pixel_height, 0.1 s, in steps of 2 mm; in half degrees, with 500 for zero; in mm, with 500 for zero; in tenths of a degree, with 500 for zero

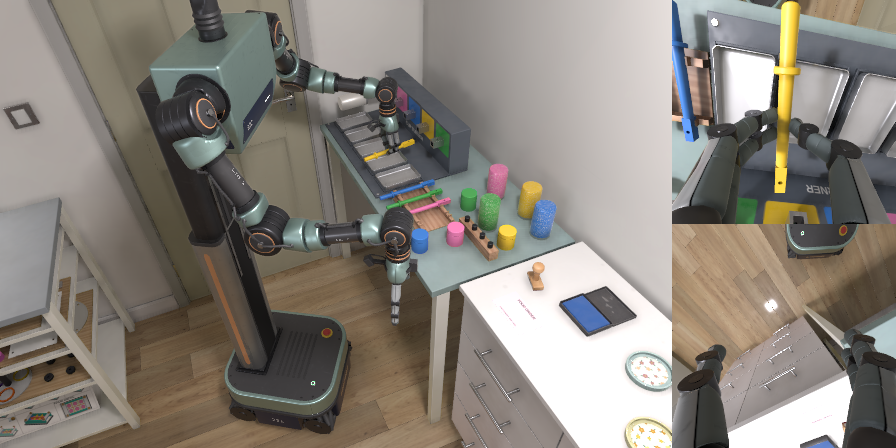R 58 988 818, 0 100 0, 22 0 98, 126, tips 0 -75 146, 12 74 147, -12 74 147. L 91 1032 1553, 0 100 0, -44 0 90, 9, tips 0 13 145, 12 -13 147, -12 -13 146. Base. Camera 1976, -7 66 74, 99 10 0

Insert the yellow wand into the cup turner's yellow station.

R398294494t500500500i500500500m500500500 L388139480500508500491t500479489i500516493m500516493 B500500500
